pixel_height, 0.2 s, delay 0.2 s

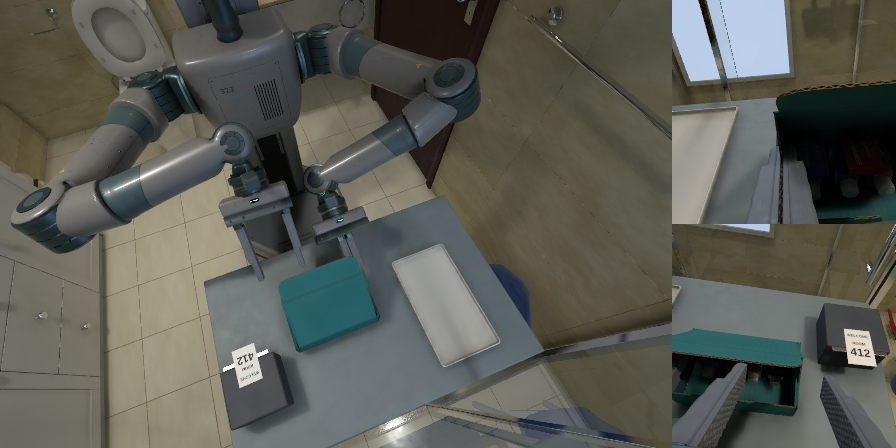R -149 609 226, 23 71 -66, -94 0 -33, 76. L 21 713 223, 35 41 -84, -92 -4 -40, 1. Base. Camera 797, -5 88 47, 100 6 0

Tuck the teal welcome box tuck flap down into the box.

R290273180509498503500 L361282084499500500499 B500500500
